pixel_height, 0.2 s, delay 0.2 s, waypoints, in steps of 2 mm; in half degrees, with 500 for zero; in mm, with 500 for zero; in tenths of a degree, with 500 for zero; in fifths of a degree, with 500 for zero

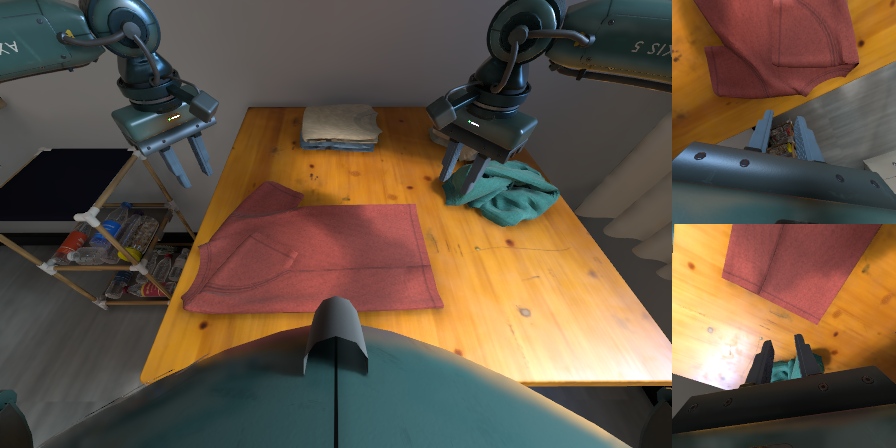R 194 296 343, -1 100 0, -64 -1 77, 30. L -233 297 359, 0 100 -1, -64 -1 -77, 30. Base. Head 0 50. Camera 1202, 0 76 64, 100 0 0

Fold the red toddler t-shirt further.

R445183442500517500500 L212172442500483500500 B500500500 E500500
